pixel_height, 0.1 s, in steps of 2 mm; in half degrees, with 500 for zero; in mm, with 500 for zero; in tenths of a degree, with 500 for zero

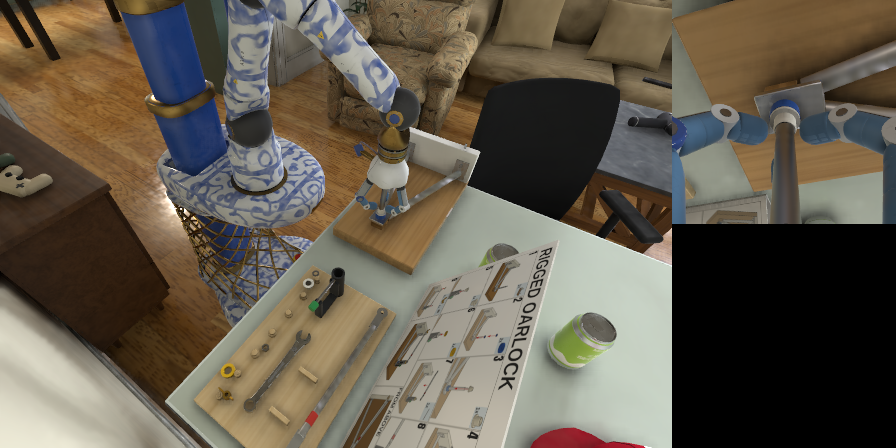R 120 562 570, -1 100 1, 98 0 22, 24, tips 0 -21 132, 18 10 132, -16 9 132. Base. Camera 1407, 1 74 67, 100 -2 0

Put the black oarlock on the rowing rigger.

R381206423500500500503t500499500i502501500m498501500
